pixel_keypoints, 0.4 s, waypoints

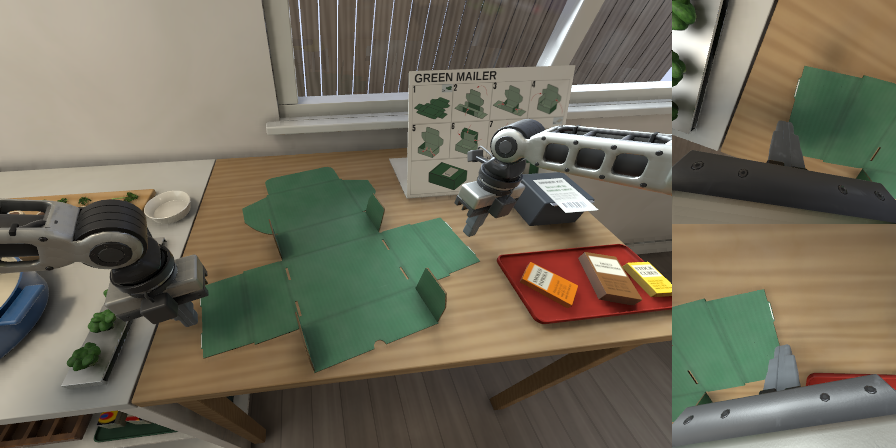R 294 12 592, -2 70 71, 94 -24 26, 0. L -245 156 453, 2 69 72, 94 -27 23, 0. Base. Head -7 46. Camera 472, 0 -70 -72

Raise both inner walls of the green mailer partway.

R651450558625513549634509552 L317588562358640550345645551 B500500500
